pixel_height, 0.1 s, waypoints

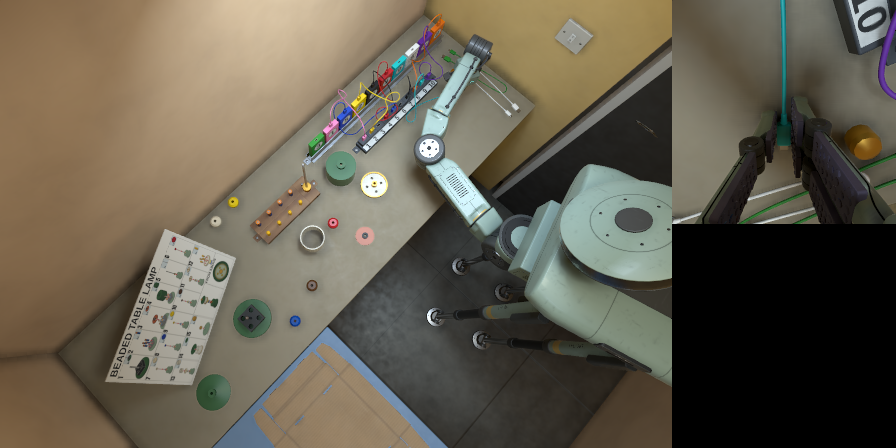R 467 1422 846, 3 100 2, -33 -1 94, 12. Base. Camera 1440, 1 97 23, 100 -1 0

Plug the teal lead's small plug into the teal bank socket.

R457087028499500500488 B500500500
